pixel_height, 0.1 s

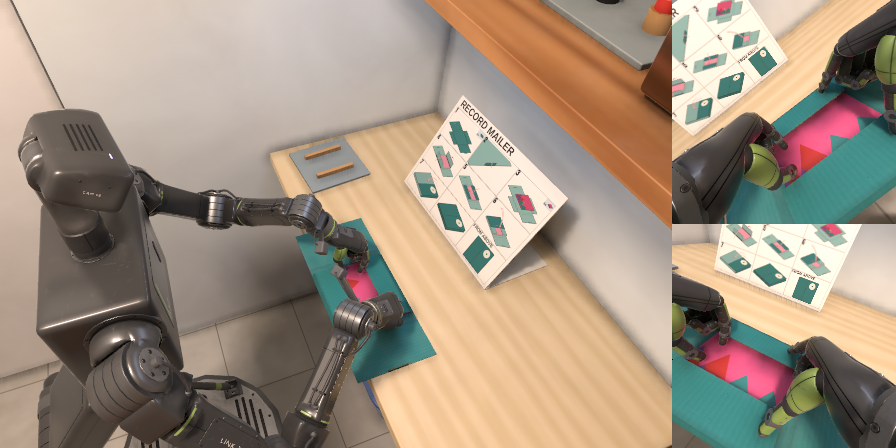R 84 1038 641, -16 93 34, 90 0 43, 78, tips 16 -17 121, 16 110 122, 6 43 74, -10 40 66, -22 39 60. L 34 1041 765, 3 99 -15, -98 0 -20, 14, tips 15 -26 124, 15 -67 125, 6 -44 74, -10 -40 66, -21 -39 60. Base. Camera 1062, -1 75 66, 100 1 0

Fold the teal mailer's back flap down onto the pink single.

R374311023500500500498t499500500i500497501m500500500r500500500l500500500 L352269021500500500530t500516500i500470498m500500500r500500500l500500500
